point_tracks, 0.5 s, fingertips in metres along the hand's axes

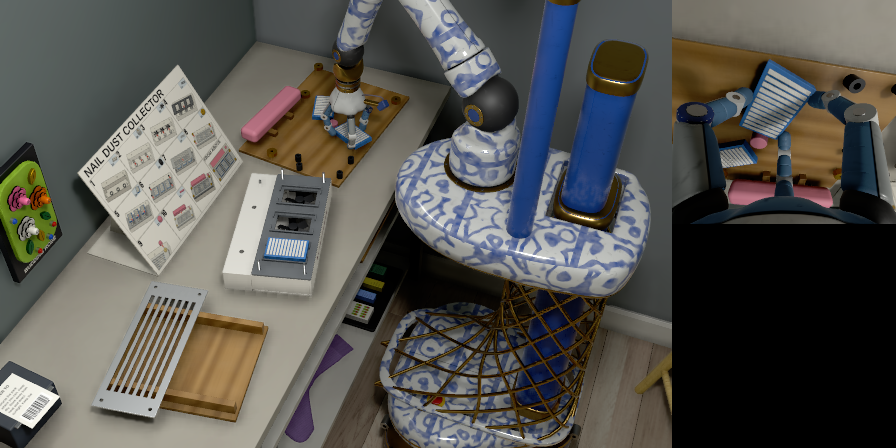R 30 -225 2242, 1 70 72, -77 46 -44, 67, tips 0 -47 147, 33 19 147, -33 20 147. Base. Camera 1462, -1 -71 -71
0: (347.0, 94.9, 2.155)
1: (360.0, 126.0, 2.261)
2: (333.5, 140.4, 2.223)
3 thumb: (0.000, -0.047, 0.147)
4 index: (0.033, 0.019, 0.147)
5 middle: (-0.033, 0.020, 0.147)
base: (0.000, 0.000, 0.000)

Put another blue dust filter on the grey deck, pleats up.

0: (339.2, 82.0, 2.061)
1: (348.9, 115.2, 2.167)
2: (329.2, 129.7, 2.129)
3 thumb: (0.000, -0.036, 0.146)
4 index: (0.029, 0.012, 0.145)
5 middle: (-0.029, 0.012, 0.145)
